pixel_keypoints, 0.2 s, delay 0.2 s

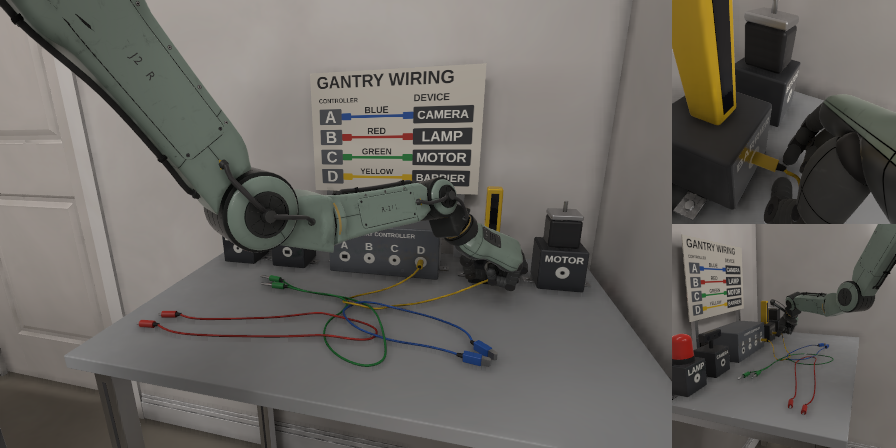R 327 119 849, 15 74 65, 96 4 -26, 8, tips 22 37 128, 24 76 130, 8 53 87, -13 48 80. Base. Camera 398, -3 -96 -29

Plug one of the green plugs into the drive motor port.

R661511485648573485659574487t500500500i500501500m500500503r500500500 B500500500
